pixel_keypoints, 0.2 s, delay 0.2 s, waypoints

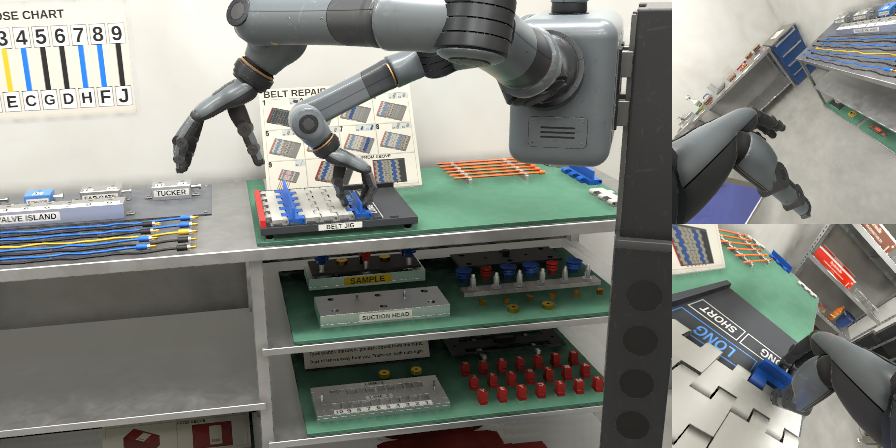R 41 -56 1875, 3 95 31, 99 -8 13, 23, tips 17 27 123, 25 66 125, 6 66 125, -14 67 121. L -185 -103 1294, 3 95 31, 100 -4 3, 96, tips 17 13 122, 29 -106 123, 6 -107 125, -18 -107 121. Base. Camera 598, -3 -95 -31

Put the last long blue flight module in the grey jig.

R517376497511452498526450497t500500500i500500500m500500499r500500500 L379292500 B500500500
